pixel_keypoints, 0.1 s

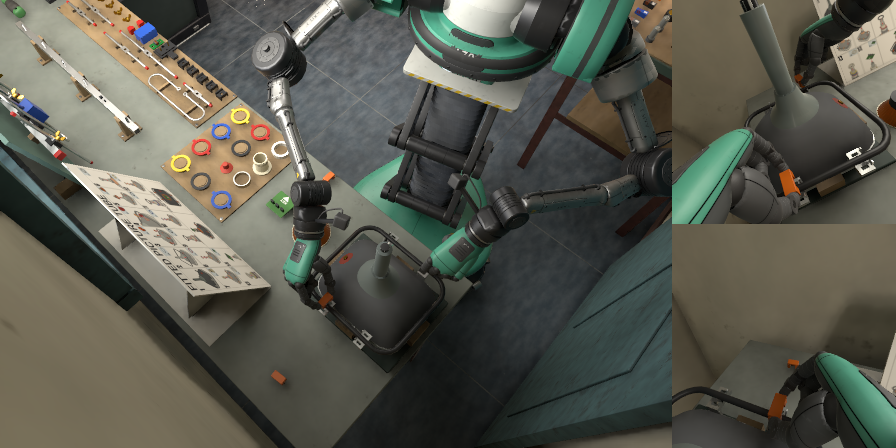R -26 151 1070, 43 71 56, -67 67 -33, 14, tips 15 27 124, 15 68 125, 6 45 63, -10 42 56, -22 42 51. L 201 81 1102, -18 26 95, 68 -67 31, 14, tips 15 -27 124, 15 -67 126, 7 -45 63, -10 -42 56, -22 -42 51. Base. Camera 1152, 0 -44 -90

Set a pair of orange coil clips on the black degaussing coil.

R459550505490604502483614507t501509498i501490498m500500500r500500500l500500500 L614538505595551503589561507t501489497i501511497m500500501r500500501l500500500 B500500500
